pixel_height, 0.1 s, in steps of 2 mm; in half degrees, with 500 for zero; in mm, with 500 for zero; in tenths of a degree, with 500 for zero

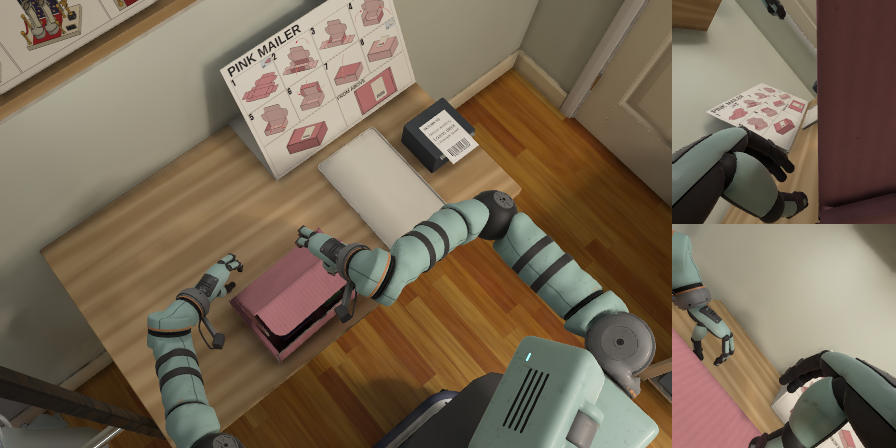R -37 1129 383, -17 97 16, -71 -24 67, 60, tips 12 3 104, 18 76 105, 3 76 106. L -208 1281 391, 27 90 33, -33 41 -85, 22, tips 13 -22 104, 17 -57 105, 3 -57 105. Base. Camera 2222, 0 93 37, 100 0 0

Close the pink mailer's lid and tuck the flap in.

R298271541500500501499t500500500i500500500m500500500 L250267463513519505501t500500500i500499500m500500500 B500500500
